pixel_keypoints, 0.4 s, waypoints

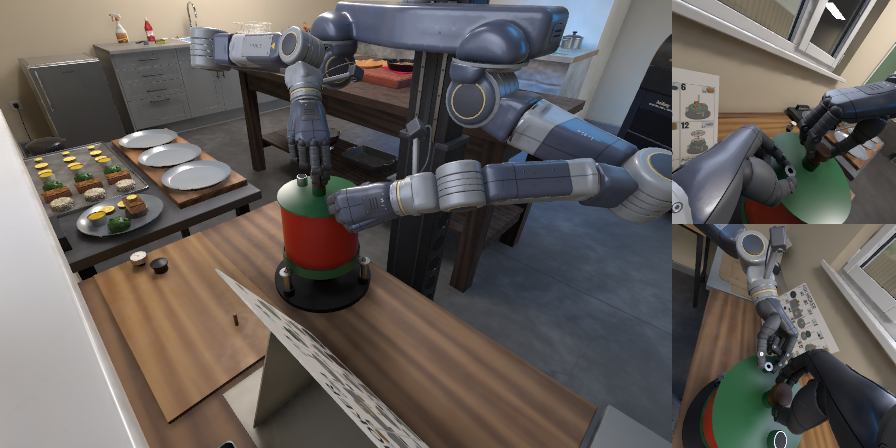R -34 -99 693, 0 83 56, 14 56 -82, 25, tips 13 26 124, 24 66 125, 6 66 125, -10 40 62, -21 39 56. L 2 -45 672, -39 -2 92, 89 -26 37, 6, tips 16 -30 124, 16 -57 125, 7 -45 63, -10 -43 56, -22 -42 51. Base. Camera 582, 0 -83 -56

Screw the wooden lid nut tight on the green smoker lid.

R480334497483420489481429507t506534487i497484495m500485493r500500496l500501497 L529460501504463500495466503t499485495i502513495m500500500r500500500l500500500 B500500500
